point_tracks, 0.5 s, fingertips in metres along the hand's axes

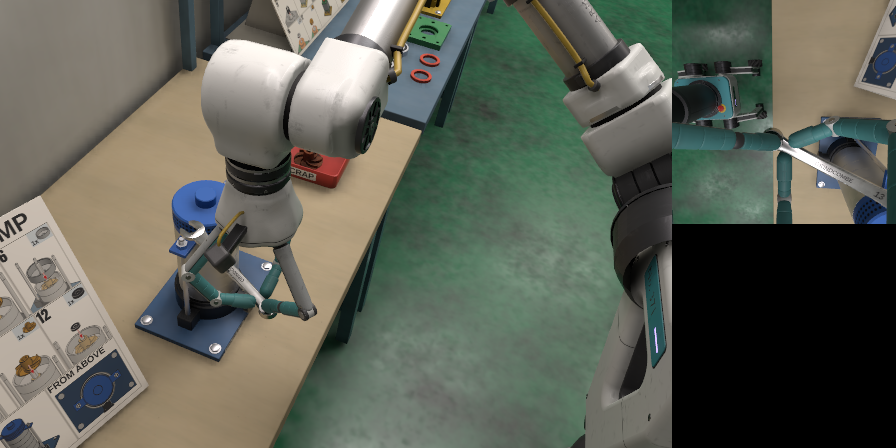R -86 106 708, -7 74 67, -64 -55 54, 10, tips 0 -11 166, 11 6 167, -10 6 166. Base. Camera 1573, 12 -69 -71
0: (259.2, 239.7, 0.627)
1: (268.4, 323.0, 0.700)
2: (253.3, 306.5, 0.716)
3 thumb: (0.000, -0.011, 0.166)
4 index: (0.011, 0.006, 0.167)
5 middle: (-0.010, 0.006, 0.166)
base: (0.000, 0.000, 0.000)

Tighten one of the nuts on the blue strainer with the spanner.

0: (257.9, 261.8, 0.655)
1: (264.4, 337.1, 0.730)
2: (254.7, 326.4, 0.740)
3 thumb: (0.000, -0.007, 0.165)
4 index: (-0.001, 0.002, 0.159)
5 middle: (0.002, 0.002, 0.159)
